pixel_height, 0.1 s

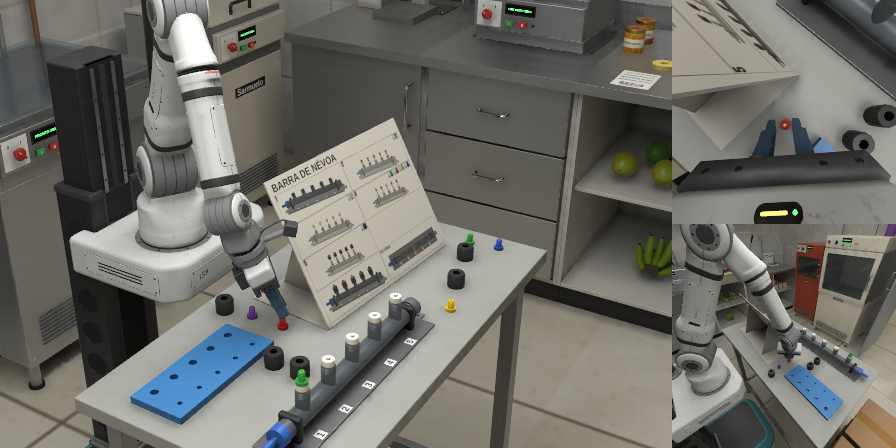R -109 940 1485, 38 92 9, 23 0 -97, 23. Camera 987, 0 46 89, 100 1 0

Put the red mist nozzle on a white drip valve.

R279307045
